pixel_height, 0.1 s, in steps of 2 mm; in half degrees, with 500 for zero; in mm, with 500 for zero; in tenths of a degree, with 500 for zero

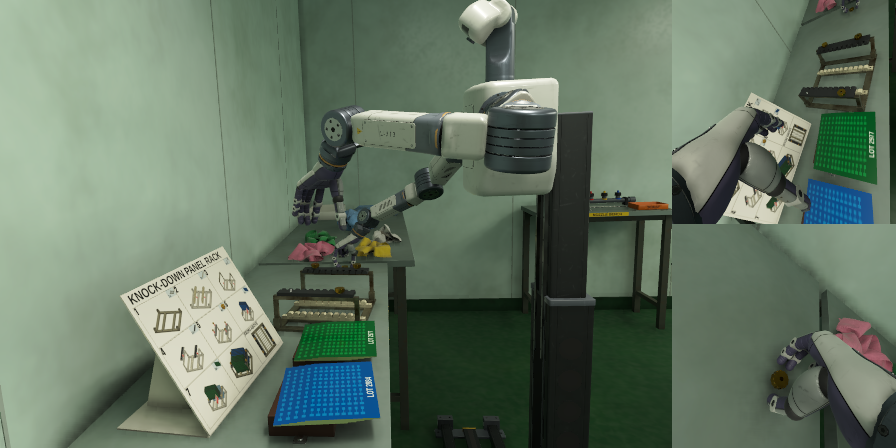R 15 499 1972, 0 100 0, -97 0 26, 43, tips 15 18 124, 24 76 125, 6 76 125, -10 40 66, -22 39 60. L -28 162 1024, 0 100 0, 57 0 -82, 96, tips 15 12 123, 21 -106 124, 4 -106 125, -13 -107 122, -28 -104 102. Base. Camera 1336, -1 16 99, 100 5 0

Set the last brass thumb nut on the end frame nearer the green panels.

R344264419500501500499t500499500i500500500m500500500r500500499l500500500 L326221587 B500500500
